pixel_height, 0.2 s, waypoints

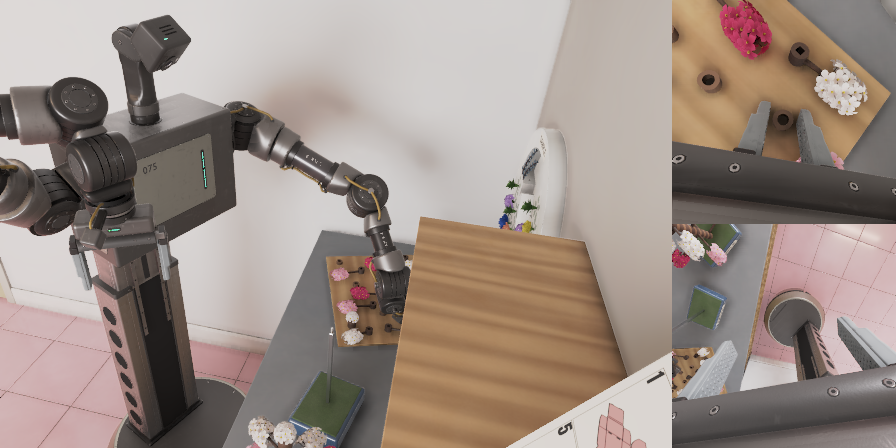R -317 547 665, 0 100 0, -96 0 -28, 110. L 297 1062 1141, 53 74 41, 62 0 -79, 30. Base. Camera 1086, 2 54 84, 100 -5 0

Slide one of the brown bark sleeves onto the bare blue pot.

R126275539 L418317025500500500488 B500500500
